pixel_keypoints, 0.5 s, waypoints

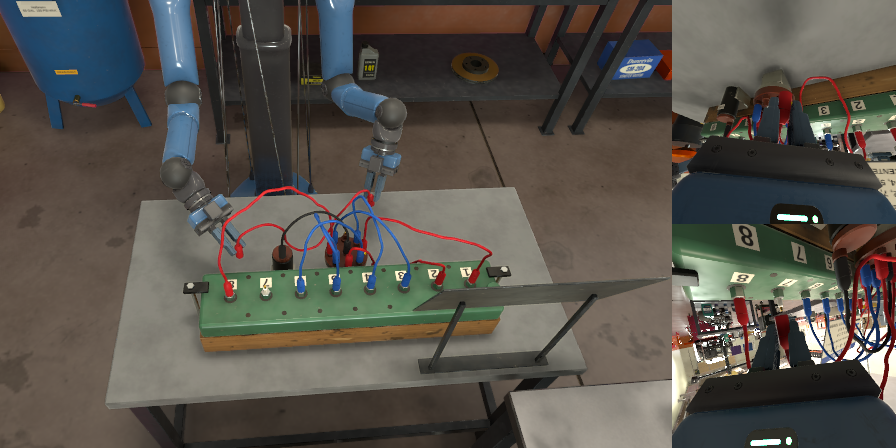R -237 55 1215, 62 78 3, 69 -57 45, 18. L 97 -79 1378, -19 89 41, 91 31 -27, 18. Base. Camera 2038, 5 -61 -79

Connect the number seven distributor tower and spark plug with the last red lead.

R391510481420575481426567475 L522424496515491483509488477 B500500500
